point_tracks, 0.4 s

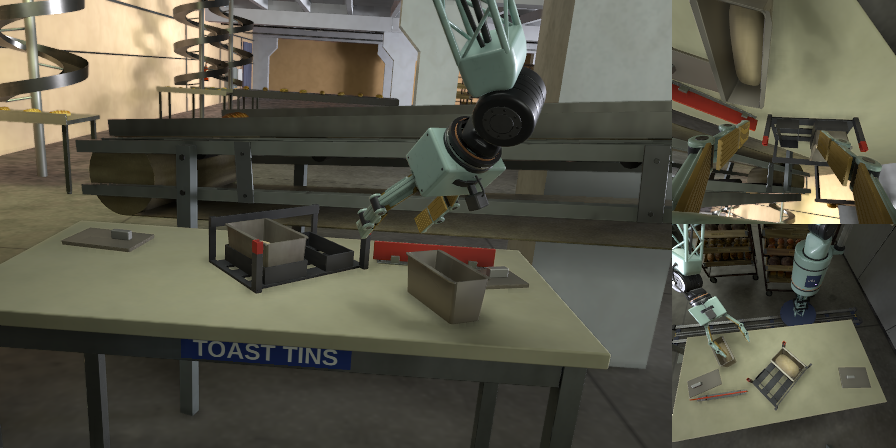R 110 0 1036, -38 48 79, -88 7 -47, 119. Base. Camera 423, 6 -96 -27
0: (427.3, 188.7, 0.941)
1: (424.4, 220.3, 1.069)
2: (362.1, 225.6, 1.003)
base: (0.000, 0.000, 0.000)

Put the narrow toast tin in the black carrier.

0: (479.3, 202.0, 0.905)
1: (473.8, 232.6, 1.032)
2: (409.5, 237.8, 0.975)
